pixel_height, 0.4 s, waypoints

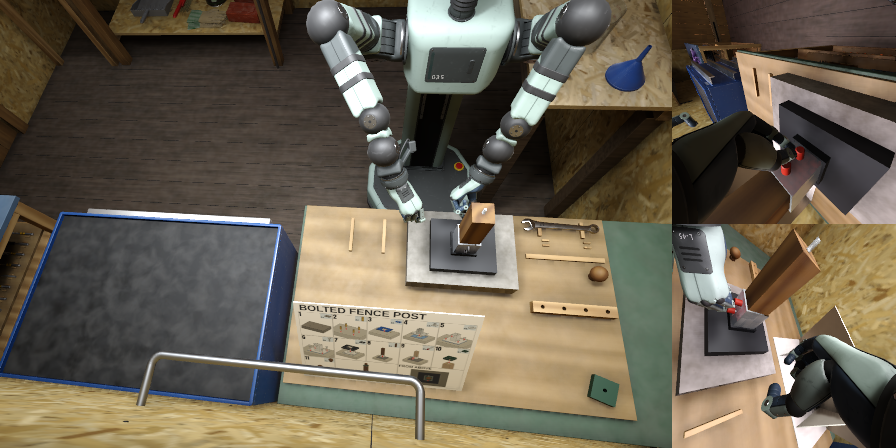R 104 909 407, 0 100 0, 56 0 -83, 20, tips 14 17 90, 14 62 92, 5 36 62, -8 34 56. L 268 986 423, 19 70 -69, 93 -35 -9, 0, tips 11 -38 103, 14 -45 105, 5 -37 55, -8 -36 49. Base. Camera 1136, -8 92 39, 100 9 0

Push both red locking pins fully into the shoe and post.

R407211227500500500499t500500500i500500500m500500500r500500499 L463219131500500499501t501498499i500502500m500500501r500501502 B500500500
